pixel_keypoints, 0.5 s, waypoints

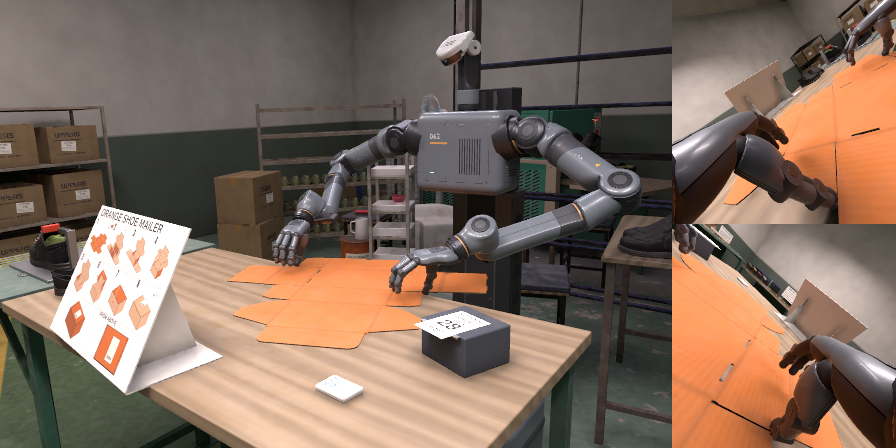R -125 112 1572, -12 99 -11, -35 -15 -92, 69, tips 6 2 121, 27 87 125, 6 87 125, -16 87 121. L 177 158 1291, -39 91 16, 90 34 28, 83, tips 50 13 118, 27 -87 125, 6 -87 125, -16 -87 121. Base. Camera 1239, -4 -98 -21

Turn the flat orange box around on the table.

R467497499468558497458555502t519503501i500500500m500500500r500500500 L591538484587613486554598485t459466503i501494500m500494500r499494500 B500500502
